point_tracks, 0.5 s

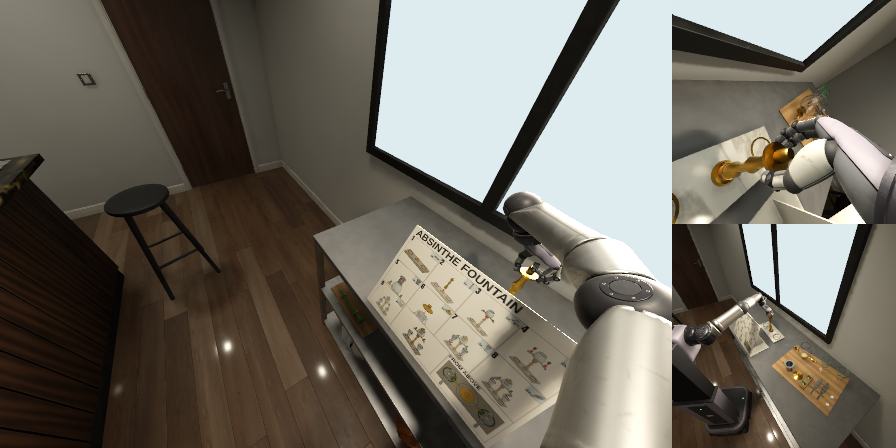R 510 128 589, 0 75 66, 77 42 -48, 38, tips 11 13 105, 21 63 105, 4 63 105, -8 34 52. Base. Head 0 41. Camera 688, 0 -75 -66
0: (558.6, 239.4, 0.510)
1: (516.2, 266.0, 0.603)
2: (542.1, 277.5, 0.575)
3: (0.011, 0.013, 0.105)
4: (0.021, 0.063, 0.105)
5: (0.004, 0.063, 0.105)
6: (-0.008, 0.034, 0.052)
base: (0.000, 0.000, 0.000)
head: (-0.004, 0.714)

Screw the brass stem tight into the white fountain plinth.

0: (558.9, 239.3, 0.510)
1: (517.0, 272.3, 0.587)
2: (541.4, 271.0, 0.590)
3: (0.013, 0.009, 0.105)
4: (0.020, 0.068, 0.105)
5: (0.005, 0.068, 0.105)
6: (-0.008, 0.034, 0.055)
base: (0.000, 0.000, 0.001)
